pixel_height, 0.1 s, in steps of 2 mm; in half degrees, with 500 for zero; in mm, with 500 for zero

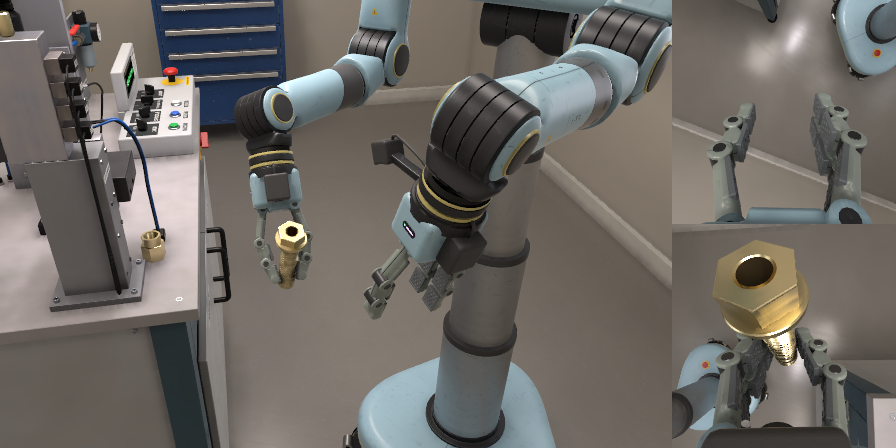R -68 503 669, 14 82 -55, -98 3 -20, 22. L 68 402 492, -22 95 24, 86 7 51, 54. Camera 1471, 0 53 85, 100 0 0

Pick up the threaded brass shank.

R301288487502482498478 L389287540504491499500
